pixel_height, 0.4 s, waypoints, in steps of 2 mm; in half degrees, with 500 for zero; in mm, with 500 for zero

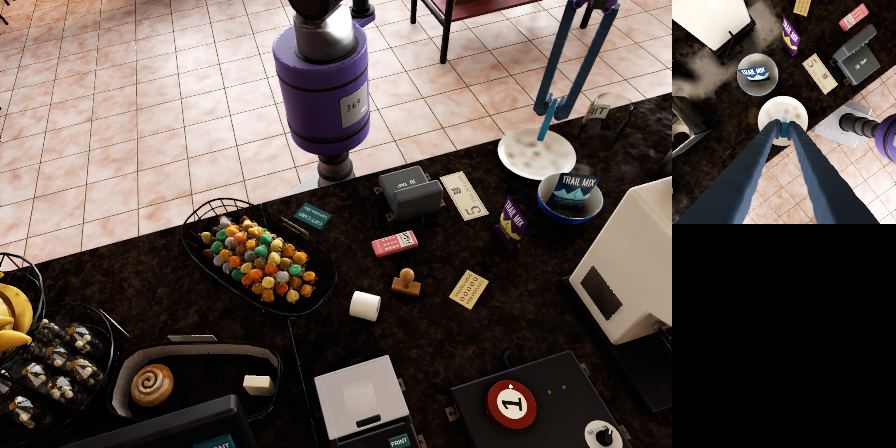R 463 749 877, -2 100 0, -87 -1 49, 16. Camera 1847, -7 80 59, 100 9 0

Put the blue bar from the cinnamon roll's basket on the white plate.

R547122521501500498495
